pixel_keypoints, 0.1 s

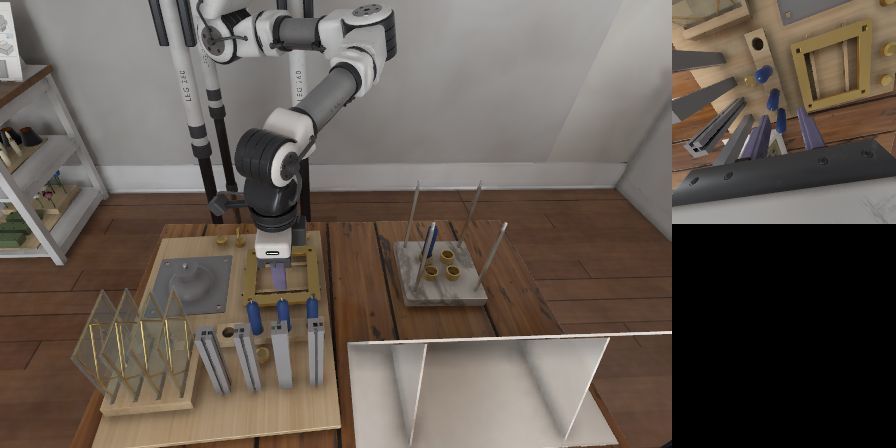R -92 81 624, -2 74 67, -4 -67 74, 38. Base. Camera 646, 3 -74 -67

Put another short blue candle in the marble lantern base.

R410515484418614486422571487 B500500500
